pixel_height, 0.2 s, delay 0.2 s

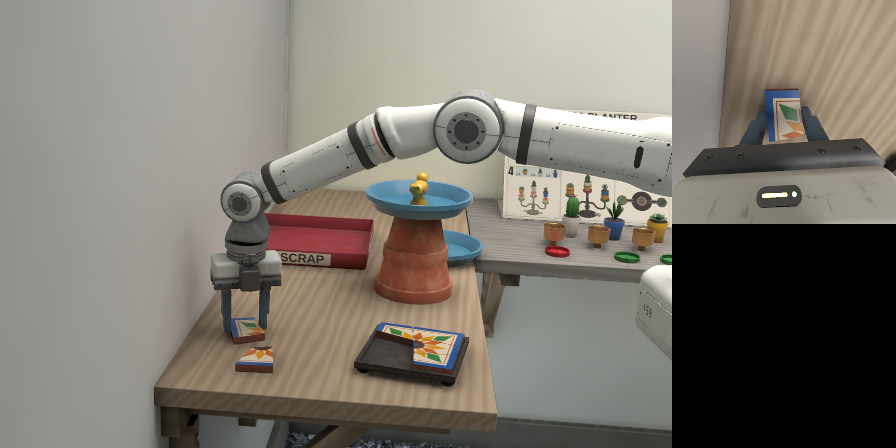R -134 577 1367, -2 100 7, 96 0 27, 49. Camera 597, 1 28 96, 100 -3 0

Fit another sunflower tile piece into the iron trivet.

R251298064500494500491
